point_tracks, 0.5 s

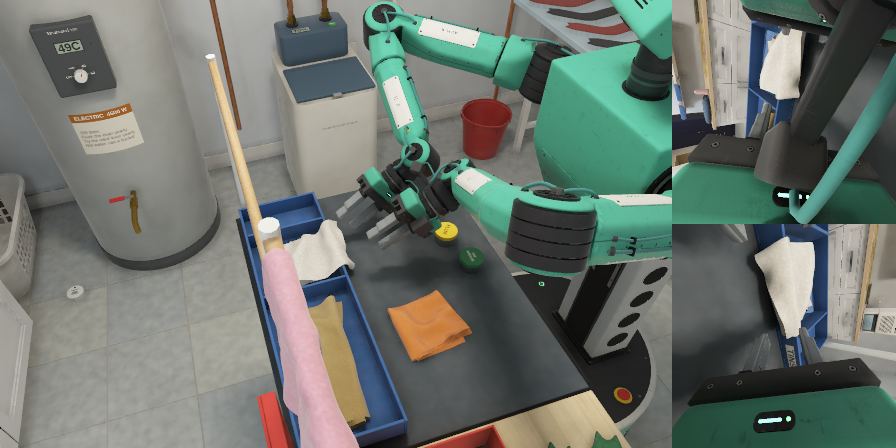R 29 -14 1219, -74 62 25, -59 -42 -69, 44. L 90 31 1122, -78 54 32, 59 43 69, 37. Base. Camera 923, -5 -70 -71
0: (388.4, 183.2, 1.189)
1: (355.8, 223.0, 1.241)
2: (339.8, 210.8, 1.197)
10: (425.7, 206.0, 1.083)
11: (385.1, 243.2, 1.142)
12: (370.8, 232.0, 1.103)
base: (0.000, 0.000, 0.000)

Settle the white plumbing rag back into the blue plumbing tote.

0: (384.3, 187.4, 1.193)
1: (351.9, 226.8, 1.246)
2: (335.2, 214.2, 1.200)
10: (425.7, 205.9, 1.083)
11: (385.1, 243.1, 1.142)
12: (370.8, 231.9, 1.103)
